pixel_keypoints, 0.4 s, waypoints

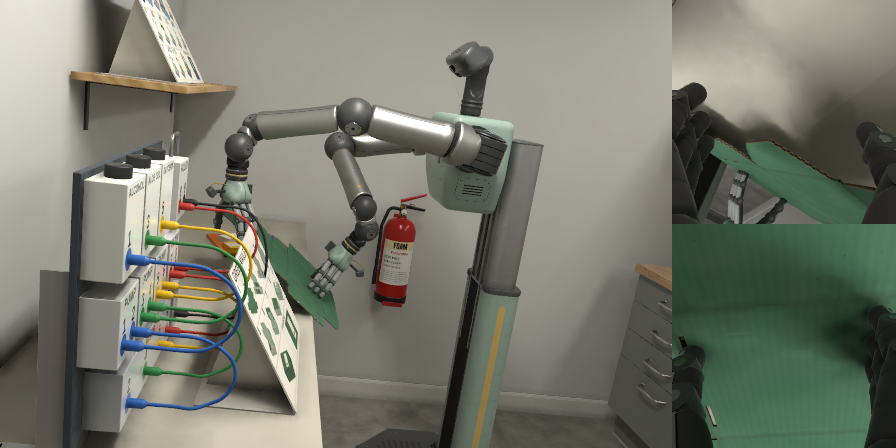R -63 185 1924, -68 72 11, 7 22 -97, 126, tips 0 -74 146, 23 71 148, 0 72 147, -23 75 146. L -288 21 1674, -12 97 21, -71 -23 66, 116, tips 0 68 145, 23 -66 147, 0 -66 147, -23 -66 147. Base. Camera 1451, 13 -97 -21

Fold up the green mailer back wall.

R503547500477577498478597505t500504502i500504499m500497501r500490504 L405485511386538512418559510t500500500i500500500m500500500r500500500 B500500500
